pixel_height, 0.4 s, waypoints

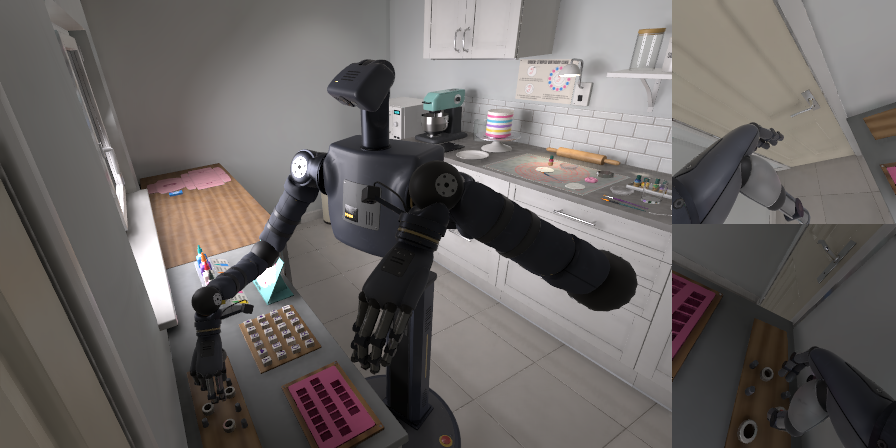R -347 767 680, 0 100 1, 11 1 -99, 47, tips 15 16 124, 23 78 125, 7 78 125, -10 41 66, -22 39 59. L 44 386 424, 0 100 0, 67 0 74, 96, tips 15 12 123, 21 -106 124, 4 -106 125, -13 -107 122, -28 -104 102. Base. Camera 860, -3 44 90, 100 7 0

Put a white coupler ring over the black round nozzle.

R223408071499478499499t499500500i500500500r500500499l500500500 L384331474500500500500 B500500500
